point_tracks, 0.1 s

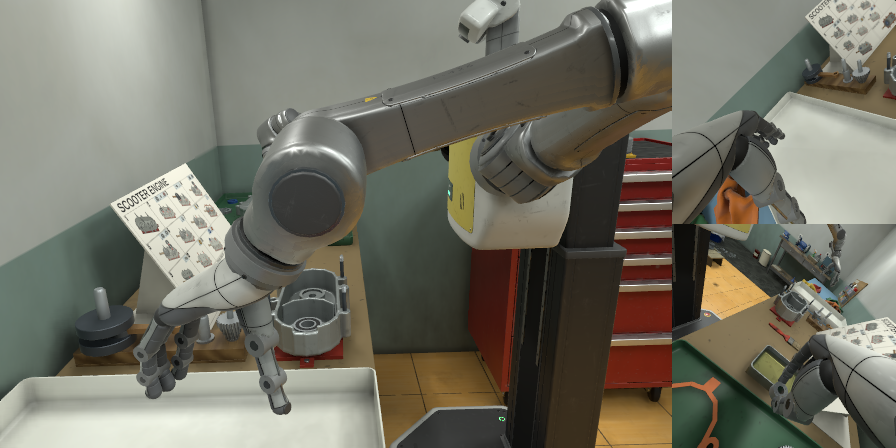R -153 -41 1328, 3 95 30, 8 30 -95, 10, tips 16 33 134, 18 68 135, 7 49 68, -11 46 60. L -105 152 448, 4 95 30, 94 7 -34, 104, tips 9 10 133, 25 -112 135, 6 -113 135, -11 -113 131. Base. Camera 1243, -4 -95 -30
0: (278.2, 166.6, 1.291)
1: (281.2, 207.0, 1.342)
2: (280.9, 209.9, 1.314)
3: (0.016, 0.033, 0.134)
4: (0.018, 0.068, 0.135)
5: (0.007, 0.049, 0.068)
6: (-0.011, 0.046, 0.060)
10: (210.4, 265.8, 0.412)
11: (283.3, 394.4, 0.427)
12: (171.9, 370.9, 0.469)
13: (0.009, 0.010, 0.133)
14: (0.025, -0.112, 0.135)
15: (0.006, -0.113, 0.135)
16: (-0.011, -0.113, 0.131)
base: (0.000, 0.000, 0.000)

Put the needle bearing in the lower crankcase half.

0: (280.2, 170.3, 1.239)
1: (283.1, 212.8, 1.285)
2: (283.8, 214.8, 1.266)
3: (0.019, 0.052, 0.128)
4: (0.020, 0.049, 0.129)
5: (0.007, 0.048, 0.068)
10: (210.4, 266.1, 0.412)
11: (283.2, 394.7, 0.427)
12: (171.8, 371.0, 0.469)
